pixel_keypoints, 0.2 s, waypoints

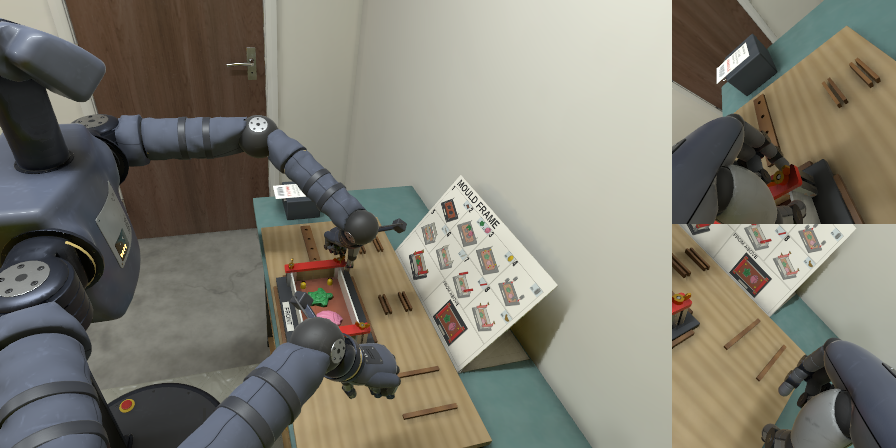R 49 280 725, -7 78 62, 90 -22 38, 18, tips 15 24 124, 15 70 125, 6 44 74, -10 40 67, -21 39 60. L 24 94 1085, -7 78 62, 28 61 -74, 18, tips 15 -24 124, 15 -71 125, 7 -43 74, -10 -40 66, -22 -39 60. Base. Camera 847, 7 -78 -62

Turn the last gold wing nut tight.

R536678501519747502536736499t500500500i500500500m500500500r500500499l500499500 L513501497510560500507548495t500500500i501505499m500500500r500500500l501501499 B500500500
